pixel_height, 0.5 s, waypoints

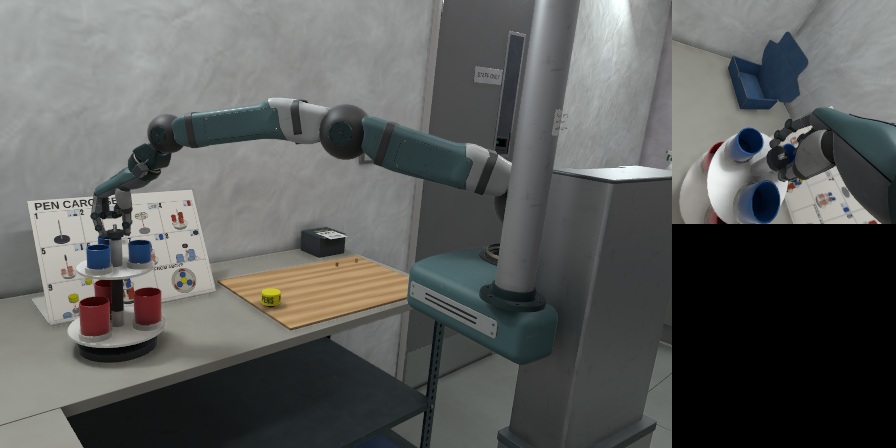R -437 307 1074, 0 100 0, -97 0 23, 5, tips -3 33 124, 32 61 125, 7 44 70. Camera 564, 2 24 97, 100 -7 0

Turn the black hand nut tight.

R114230256500500500495t515508498i491490497m500500499
